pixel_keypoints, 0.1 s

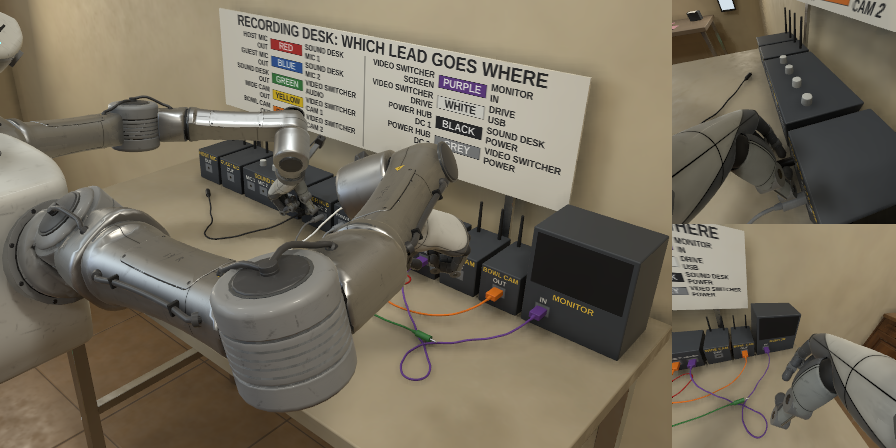R 139 63 1016, -6 62 79, 99 -5 11, 10, tips 17 32 122, 18 69 124, 7 47 80, -11 43 71. L -75 -26 1616, 45 71 55, 74 5 -67, 6, tips 17 -35 122, 18 -67 123, 7 -47 73, -11 -45 65. Base. Camera 1609, 0 -89 -45

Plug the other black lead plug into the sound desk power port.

R605487500582562500599560500t500500500m500500500r500500500 L444426500473483498463482501t500501500i500500500m500499506r500501505 B500500500
